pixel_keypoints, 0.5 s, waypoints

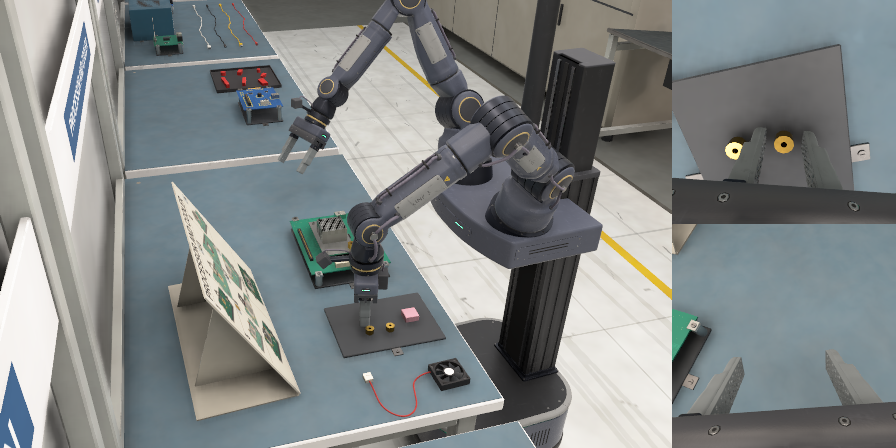R -120 -166 1801, -50 86 5, -63 -41 67, 78. L 60 191 1394, 0 85 52, 3 -52 85, 34. Base. Camera 908, 0 -86 -52

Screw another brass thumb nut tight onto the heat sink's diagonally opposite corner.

R477351500 L529564500527628490527637510 B500500500
